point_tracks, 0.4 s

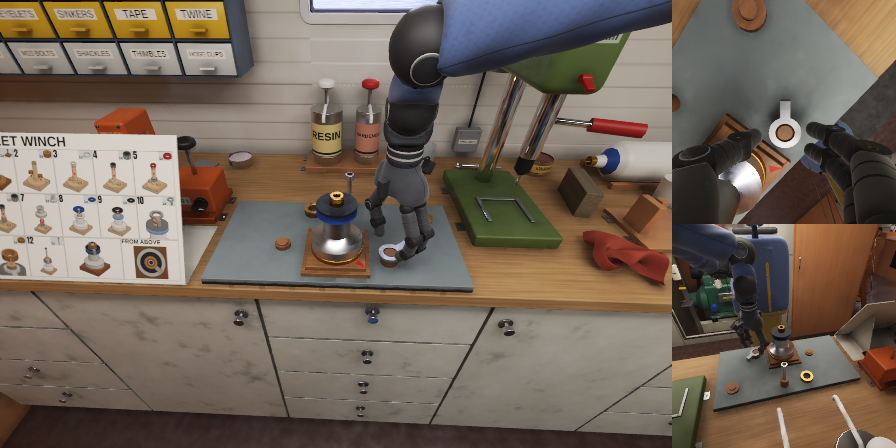R 117 30 622, 1 78 63, 56 51 -65, 56, tips 0 -40 177, 15 38 178, -15 38 178. Camera 499, 0 -77 -63
0: (398.6, 188.0, 0.547)
1: (379.5, 228.0, 0.647)
2: (404.7, 248.0, 0.598)
3: (0.000, -0.040, 0.177)
4: (0.015, 0.038, 0.178)
5: (-0.015, 0.038, 0.178)

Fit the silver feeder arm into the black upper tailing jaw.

0: (395.6, 198.6, 0.561)
1: (378.8, 237.4, 0.657)
2: (400.2, 255.0, 0.614)
3: (0.000, -0.035, 0.177)
4: (0.015, 0.033, 0.178)
5: (-0.015, 0.034, 0.178)
